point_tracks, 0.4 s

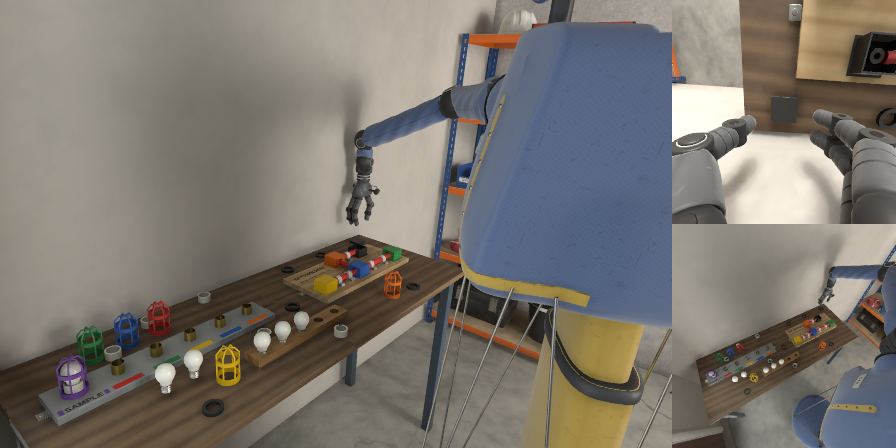R 112 -25 2042, -5 95 32, -64 22 -74, 74, tips 0 -49 177, 15 47 178, -15 47 178. Base. Camera 744, 5 -95 -32
0: (361.3, 192.0, 2.003)
1: (365.6, 215.4, 2.077)
2: (353.3, 219.7, 2.008)
3: (0.000, -0.049, 0.177)
4: (0.015, 0.047, 0.178)
5: (-0.015, 0.047, 0.178)
base: (0.000, 0.000, 0.000)

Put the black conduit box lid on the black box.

0: (360.5, 203.4, 2.020)
1: (364.8, 226.2, 2.094)
2: (352.4, 230.9, 2.024)
4: (0.015, 0.048, 0.178)
